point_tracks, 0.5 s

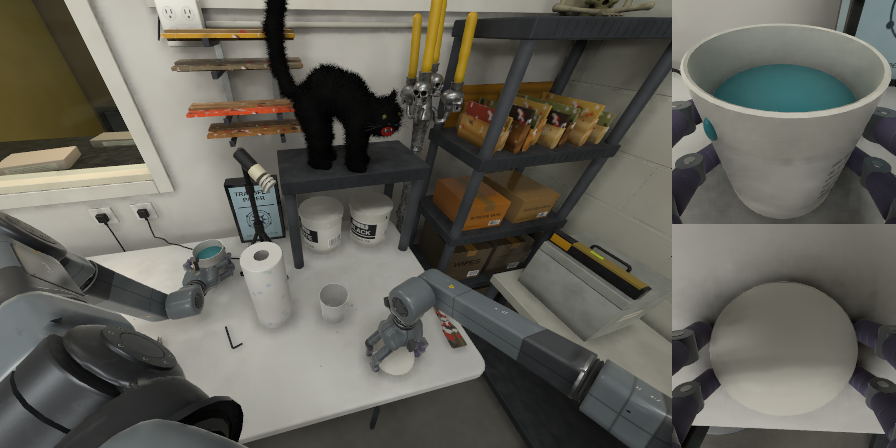R 170 378 737, 0 78 63, 95 -19 24, 114, tips 23 -67 176, 22 66 176, -22 65 176, -22 -66 176. L -482 152 983, -16 -31 94, 98 -11 13, 105, tips 22 61 175, 22 -63 176, -22 -60 176, -22 61 176. Head 32 38. Camera 1509, 0 -79 -61
0: (399.3, 330.6, 0.662)
1: (371.8, 358.5, 0.721)
2: (412.5, 344.4, 0.753)
3: (0.023, -0.067, 0.176)
4: (0.022, 0.066, 0.176)
5: (-0.022, 0.065, 0.176)
6: (-0.022, -0.066, 0.176)
10: (201.9, 277.2, 0.870)
11: (228.7, 259.6, 0.991)
12: (195.4, 263.7, 0.974)
13: (0.022, 0.061, 0.175)
14: (0.022, -0.063, 0.176)
15: (-0.022, -0.060, 0.176)
16: (-0.022, 0.061, 0.176)
head: (0.560, 0.661)

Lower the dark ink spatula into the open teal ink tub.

0: (399.3, 330.6, 0.662)
1: (369.5, 359.4, 0.719)
2: (414.7, 343.6, 0.755)
3: (0.022, -0.075, 0.176)
4: (0.022, 0.073, 0.176)
5: (-0.022, 0.074, 0.176)
6: (-0.022, -0.074, 0.175)
10: (202.0, 277.5, 0.870)
11: (232.2, 259.5, 0.992)
12: (192.0, 264.4, 0.972)
13: (0.022, 0.075, 0.176)
14: (0.022, -0.075, 0.176)
15: (-0.022, -0.074, 0.176)
16: (-0.022, 0.076, 0.176)
head: (0.561, 0.663)
